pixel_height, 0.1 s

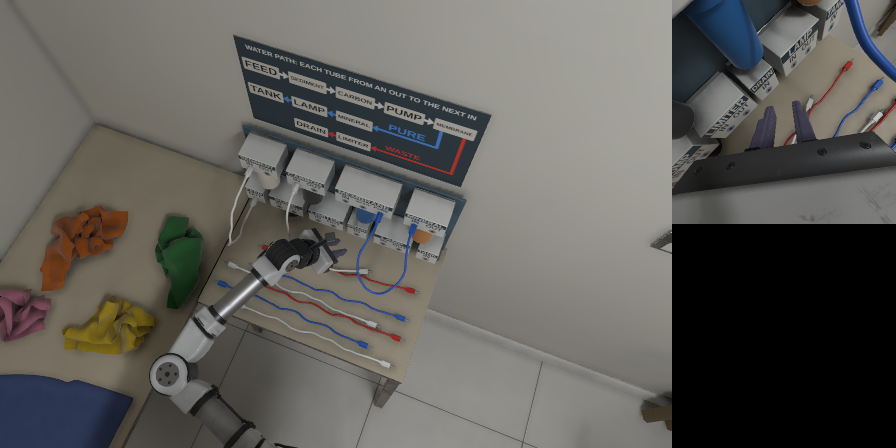R -3 1372 539, 59 71 38, 54 1 -84, 24. Base. Camera 1535, -1 91 40, 100 1 0

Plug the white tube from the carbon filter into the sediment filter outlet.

R338260111499519499500 B500500500
